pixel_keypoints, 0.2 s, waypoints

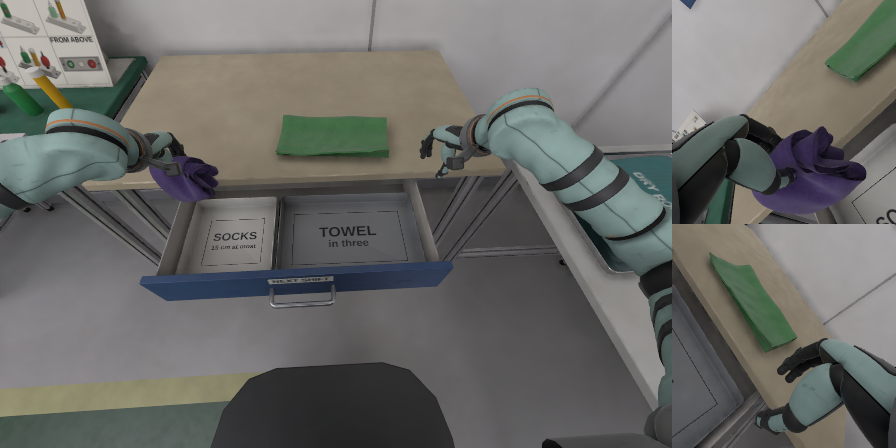R 202 -126 562, -3 49 87, -31 -83 46, 46, tips 12 10 105, 18 68 106, 3 69 105. L -313 -110 535, -5 42 91, 10 90 -42, 10, tips 9 -35 103, 18 -56 105, 3 -58 105. Base. Head -3 49. Camera 631, 1 -55 -83

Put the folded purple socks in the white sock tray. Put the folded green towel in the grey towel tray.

R611329524596420518581383522t500500500i500500500m500500500 L326374548356434552356421540t507482492i499512496m500507498 B500500500 E500501
